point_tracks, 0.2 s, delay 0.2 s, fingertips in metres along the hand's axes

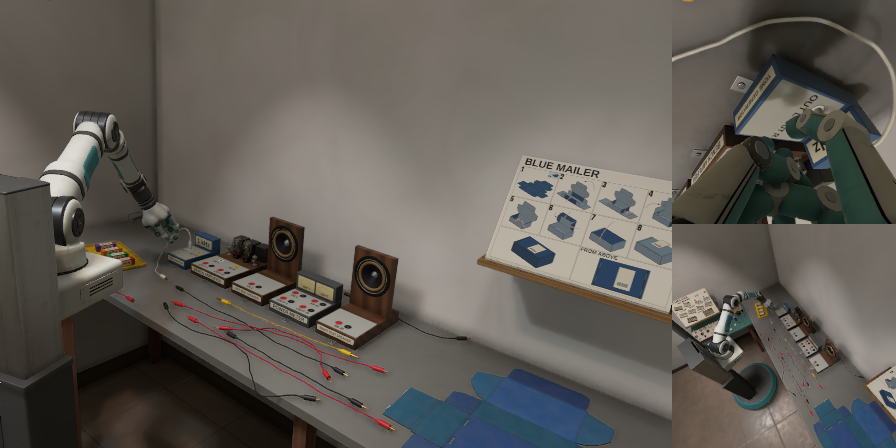R -623 52 1910, 35 79 50, 77 -55 33, 25, tips 0 22 113, 16 -5 146, -16 -17 85, -10 13 147, -16 -5 147. Base. Camera 787, 9 -95 -30
0: (152.5, 211.3, 1.850)
1: (164.2, 240.2, 1.903)
2: (174.6, 233.7, 1.918)
3 thumb: (0.000, 0.022, 0.113)
4 index: (0.016, -0.005, 0.146)
5 middle: (-0.016, -0.017, 0.085)
6 ring: (-0.010, 0.013, 0.147)
7 little: (-0.016, -0.005, 0.147)
base: (0.000, 0.000, 0.000)

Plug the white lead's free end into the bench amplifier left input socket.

0: (148.0, 209.4, 1.830)
1: (157.9, 240.6, 1.869)
2: (168.3, 233.6, 1.897)
3 thumb: (0.000, 0.028, 0.100)
4 index: (0.015, -0.005, 0.146)
5 middle: (-0.012, -0.017, 0.093)
6 ring: (-0.009, 0.012, 0.146)
